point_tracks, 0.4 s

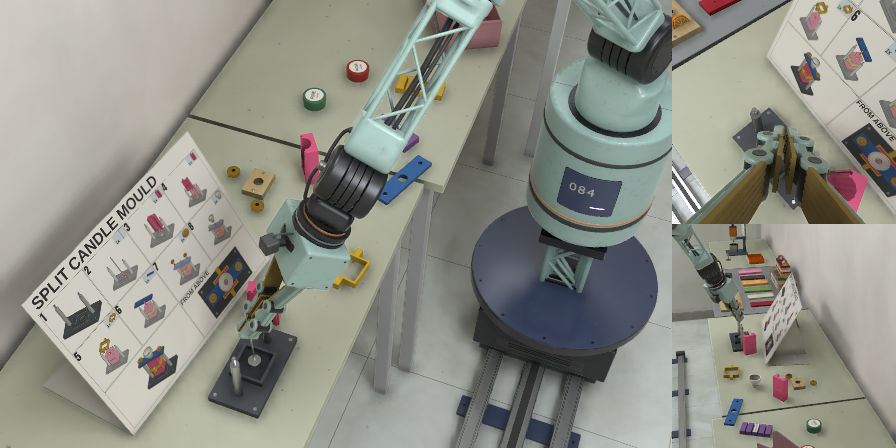R -141 169 1542, -48 68 55, -31 -72 62, 2. Base. Camera 1419, 0 -65 -76
0: (282.8, 277.7, 1.476)
1: (252.3, 329.7, 1.535)
2: (248.9, 319.4, 1.549)
base: (0.000, 0.000, 0.000)

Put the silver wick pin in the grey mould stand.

0: (284.1, 280.5, 1.483)
1: (252.3, 331.6, 1.542)
2: (249.2, 322.2, 1.554)
